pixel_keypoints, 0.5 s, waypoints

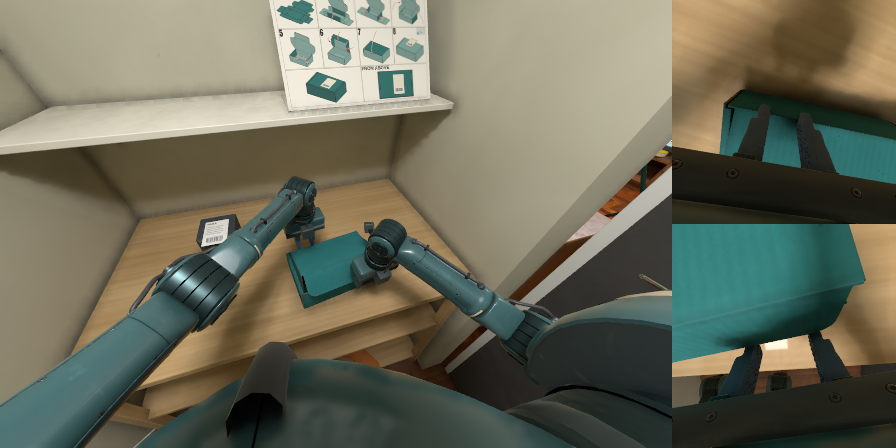R 88 153 616, -8 60 80, 91 -28 30, 49. L -95 60 691, -5 66 75, 91 -27 30, 29. Base. Head -14 43. Camera 607, 0 -73 -68

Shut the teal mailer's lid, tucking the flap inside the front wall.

R538537494516576493541562497 L467491506478527506460535502 B500500500
